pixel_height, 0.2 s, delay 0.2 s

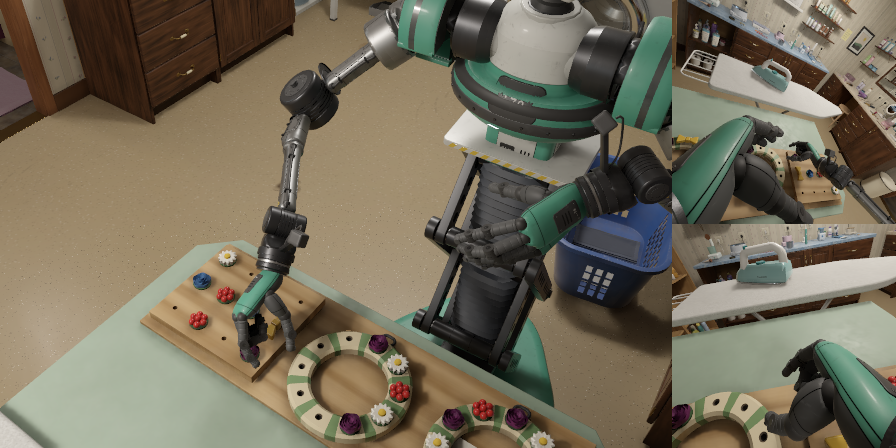R -100 939 677, 35 72 -60, -86 -1 -51, 33, tips 15 14 124, 15 79 125, 6 44 74, -10 40 65, -22 40 59. L 213 647 707, -74 44 51, 51 -12 85, 96, tips 15 12 123, 21 -106 124, 4 -106 125, -13 -107 122, -28 -104 102. Camera 1021, 1 69 73, 100 -1 0

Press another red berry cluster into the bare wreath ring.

R230323082501517500500t500500500i500500500m500500500r500499500l501499500 L480213374
